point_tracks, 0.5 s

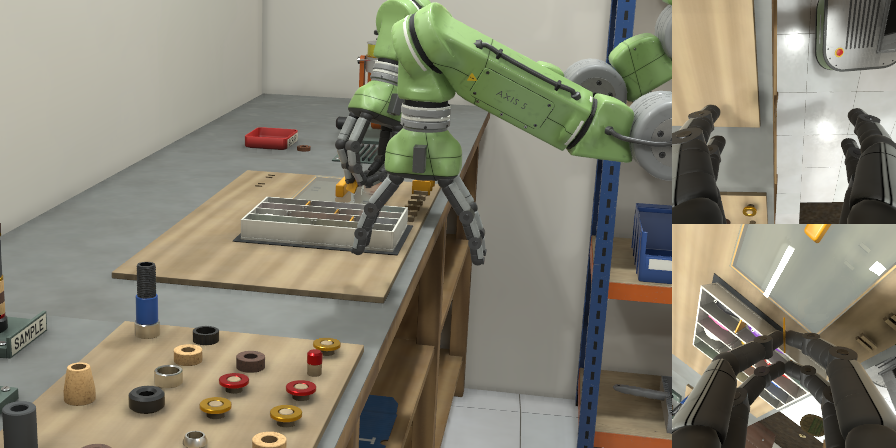R 38 -72 1732, -29 96 -2, 85 26 46, 0, tips 19 -6 146, 18 8 146, -18 7 146, -18 -5 146. L 104 27 1398, -3 96 26, 98 8 -19, 126, tips 18 74 147, 18 -74 147, -18 -74 146, -18 74 147. Base. Camera 1262, 3 -96 -26
0: (381.5, 102.1, 1.734)
1: (354.0, 174.5, 1.727)
2: (364.9, 178.1, 1.737)
3: (0.019, -0.006, 0.146)
4: (0.018, 0.008, 0.146)
5: (-0.018, 0.007, 0.146)
6: (-0.018, -0.005, 0.146)
10: (423.0, 150.2, 1.366)
11: (477.2, 249.4, 1.384)
12: (361.0, 239.8, 1.412)
13: (0.018, 0.074, 0.147)
14: (0.018, -0.074, 0.147)
15: (-0.018, -0.074, 0.146)
16: (-0.018, 0.074, 0.147)
base: (0.000, 0.000, 0.000)

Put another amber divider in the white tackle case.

0: (360.9, 123.3, 1.639)
1: (306.9, 184.4, 1.657)
2: (317.8, 192.5, 1.657)
3: (0.019, -0.001, 0.144)
4: (0.018, 0.000, 0.142)
5: (-0.018, 0.000, 0.143)
6: (-0.018, 0.001, 0.143)
10: (422.9, 150.6, 1.366)
11: (477.1, 249.7, 1.384)
12: (360.8, 240.2, 1.411)
13: (0.018, 0.074, 0.146)
15: (-0.018, -0.074, 0.147)
